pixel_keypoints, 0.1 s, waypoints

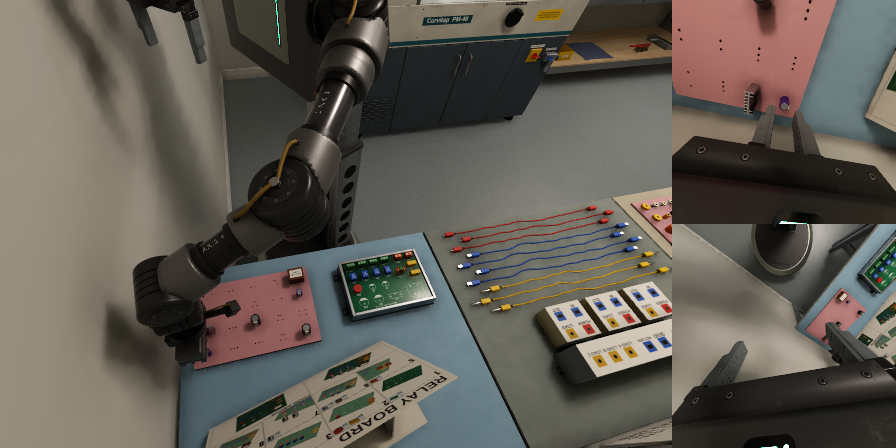R -300 -330 603, -5 60 80, 88 40 -25, 110. L -295 272 715, -12 61 79, 24 79 -57, 25. Camera 813, 5 -60 -80

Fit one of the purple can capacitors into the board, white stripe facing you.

R312128500313220500366248500 L357660535369703531369673530
